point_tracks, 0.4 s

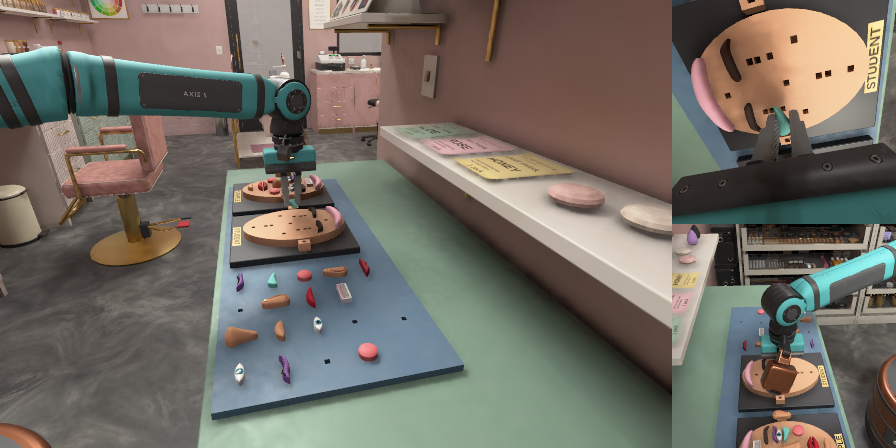R -102 -56 874, 1 90 43, -97 11 -21, 14. Camera 418, -1 -90 -43
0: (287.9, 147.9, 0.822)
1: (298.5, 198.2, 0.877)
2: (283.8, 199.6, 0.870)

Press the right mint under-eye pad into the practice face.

0: (287.9, 153.0, 0.827)
1: (295.5, 202.9, 0.881)
2: (286.8, 203.8, 0.876)
